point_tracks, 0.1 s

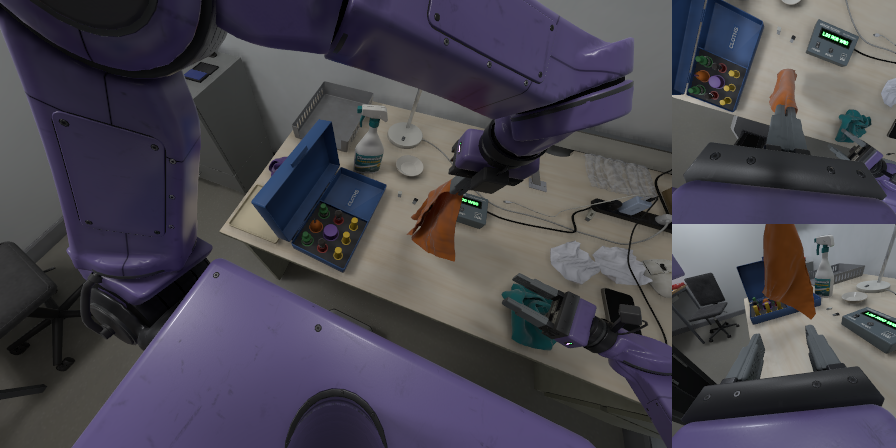R 408 152 507, -76 -47 45, 63 -68 36, 59. L 227 -71 413, 6 23 97, 97 22 -11, 2. Base. Head 25 62. Camera 697, 0 -47 -88
0: (581.4, 326.1, 0.454)
1: (508.8, 304.4, 0.493)
2: (520.8, 276.9, 0.522)
10: (501.0, 148.1, 0.296)
11: (464.4, 185.7, 0.411)
12: (452.1, 183.4, 0.414)
base: (0.000, 0.000, 0.000)
head: (0.435, 1.082)

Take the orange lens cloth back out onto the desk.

0: (581.4, 326.0, 0.454)
1: (508.8, 304.4, 0.493)
2: (520.7, 276.9, 0.522)
10: (505.6, 149.8, 0.297)
11: (463.9, 185.6, 0.414)
12: (452.8, 185.1, 0.414)
